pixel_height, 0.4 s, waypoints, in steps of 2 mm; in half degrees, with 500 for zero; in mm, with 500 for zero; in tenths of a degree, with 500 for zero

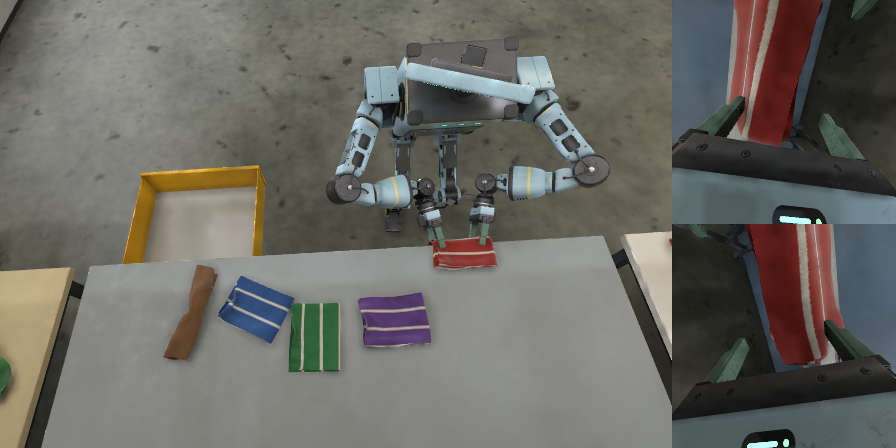R 304 1240 529, 25 39 -89, 2 -92 -40, 106. L 442 1239 539, -21 40 -89, -1 91 41, 104. Base. Camera 2000, -4 89 45, 100 5 0

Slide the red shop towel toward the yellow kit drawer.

R437244379501500500499 L475241379500500500499 B500500500
